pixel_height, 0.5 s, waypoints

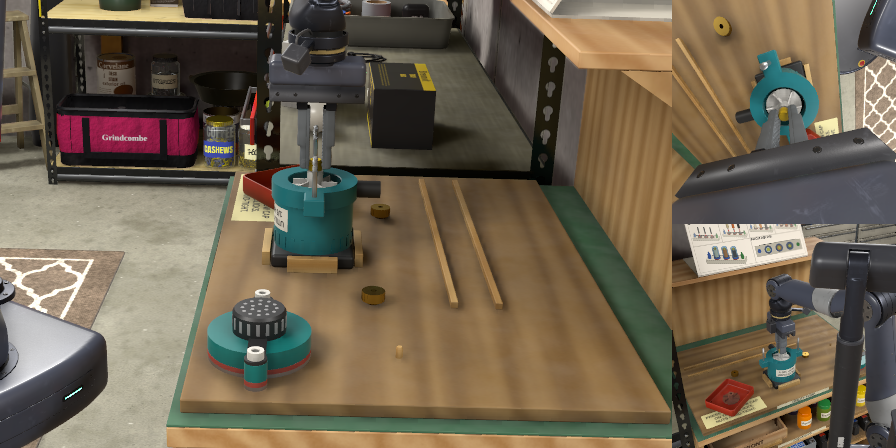R -11 385 1250, 0 100 0, -100 0 -1, 15. Camera 525, 1 35 94, 100 -3 0

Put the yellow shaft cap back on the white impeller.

R315159137500500501492
